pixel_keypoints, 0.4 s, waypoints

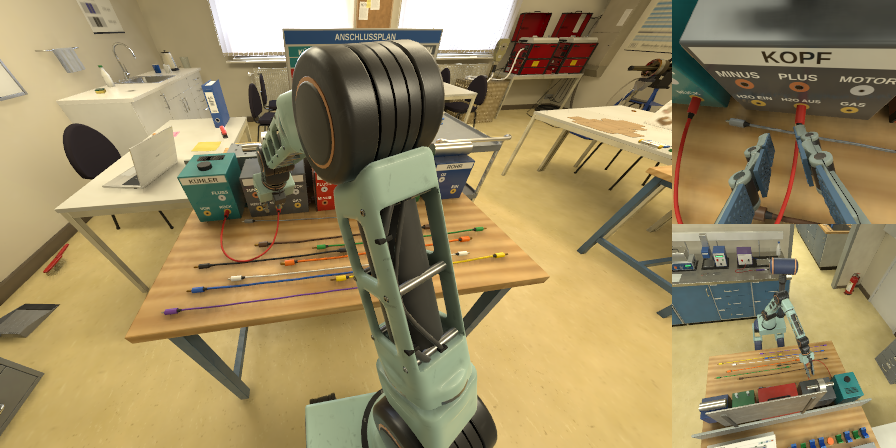R -211 -63 746, -28 29 92, 87 -33 37, 28. Base. Head -9 41. Camera 546, 0 -75 -66

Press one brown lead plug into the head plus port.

R441447470425483444437471462 E501500
